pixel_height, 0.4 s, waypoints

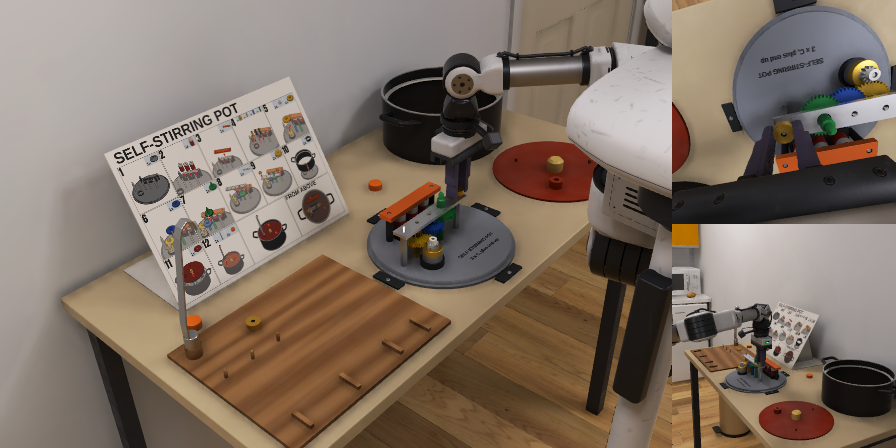R 187 734 1236, -1 100 0, -68 0 -73, 23. Base. Camera 835, -3 54 84, 100 6 0

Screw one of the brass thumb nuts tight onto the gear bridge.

R456186103499607500491 B500500500
